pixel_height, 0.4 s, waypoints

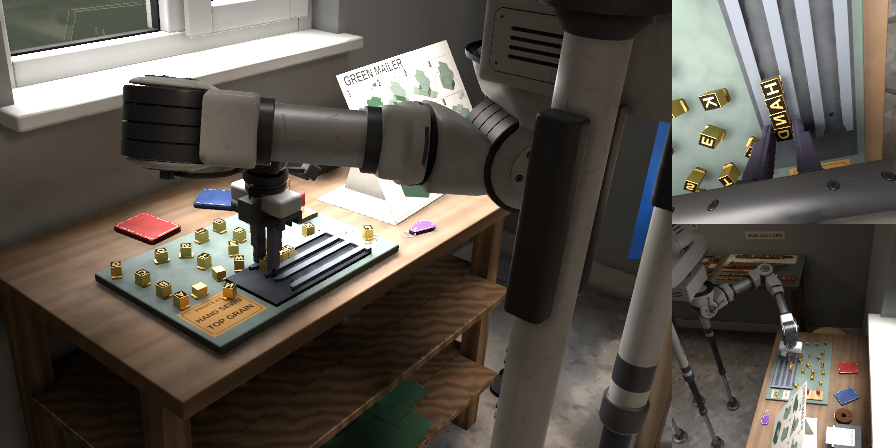R -96 571 1046, 0 100 0, 76 0 -65, 20. Base. Camera 618, 1 44 90, 100 -3 0

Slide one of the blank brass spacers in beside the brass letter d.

R266254051500500500508 B500500500
